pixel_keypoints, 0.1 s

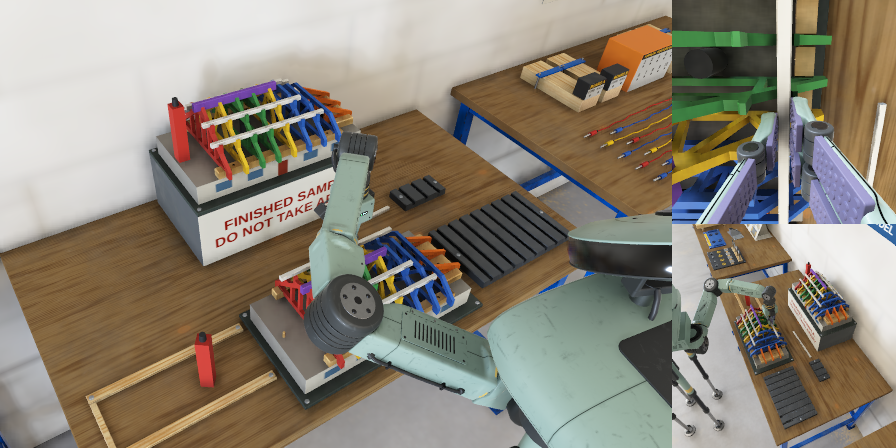R 23 43 1291, -7 73 68, -57 -59 57, 9. Base. Camera 1062, 7 -73 -68

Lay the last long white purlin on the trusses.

R514467502512534504507526500 B500500500
